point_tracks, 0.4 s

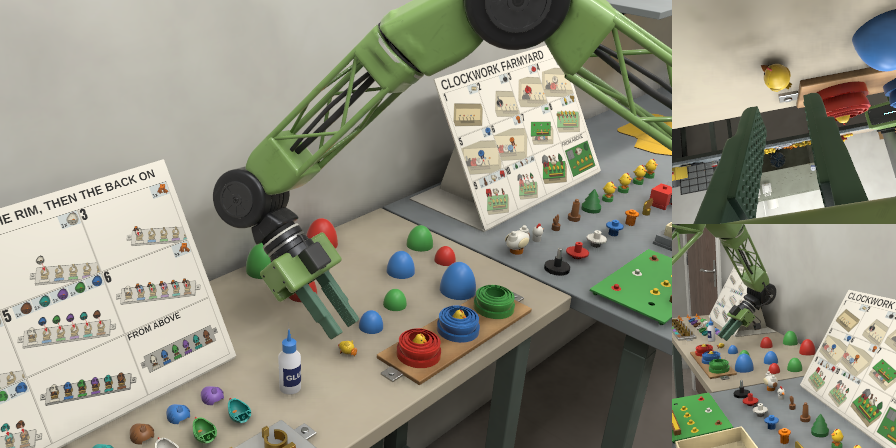R 15 154 1126, 57 81 -8, 61 -36 70, 30. Base. Camera 699, 1 -88 -47
0: (297.9, 261.5, 1.136)
1: (334.5, 337.4, 1.109)
2: (355.3, 321.7, 1.144)
base: (0.000, 0.000, 0.000)

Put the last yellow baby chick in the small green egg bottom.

0: (291.1, 270.8, 1.153)
1: (335.2, 338.5, 1.109)
2: (355.9, 322.7, 1.143)
